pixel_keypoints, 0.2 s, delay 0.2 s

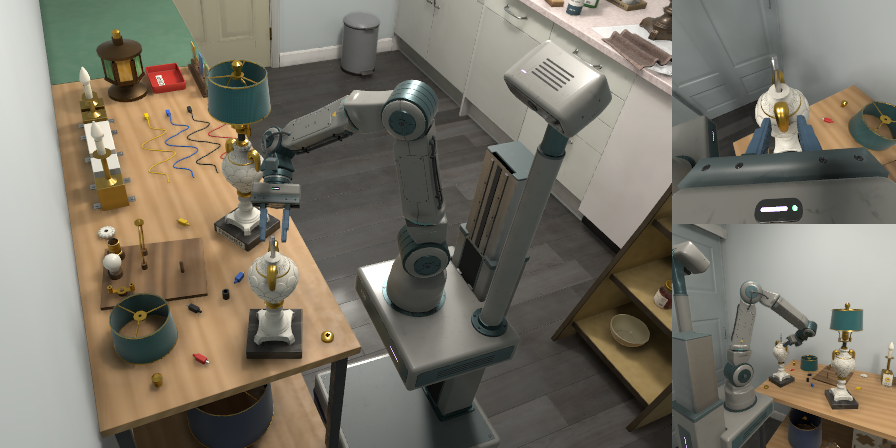R -142 28 1330, -4 97 -24, -100 -5 -2, 36. Base. Camera 1204, 5 -74 -67

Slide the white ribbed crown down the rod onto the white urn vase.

R445427512438503513417493524 B500500500
